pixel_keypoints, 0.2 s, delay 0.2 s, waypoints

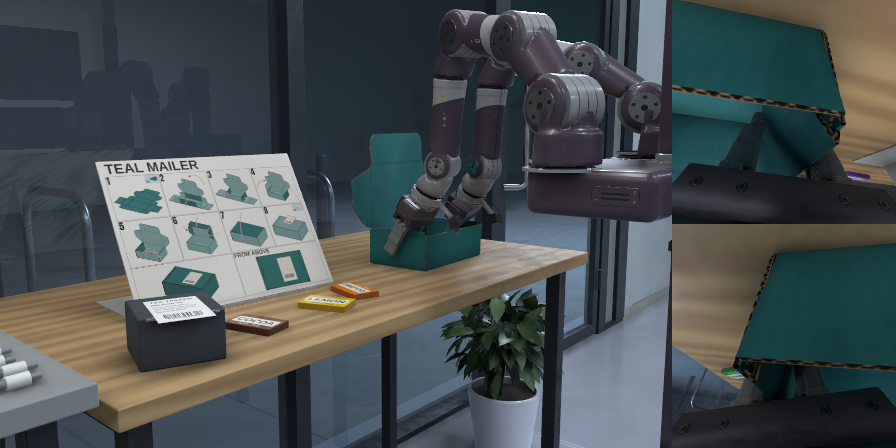R 293 34 1708, -26 76 59, -62 34 -71, 24. L 143 52 1535, -39 81 44, -66 9 -75, 45. Base. Camera 1102, -1 -99 -14

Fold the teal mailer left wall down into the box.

R629463505618511509606524502 L583475504547537494562541492 B501500500
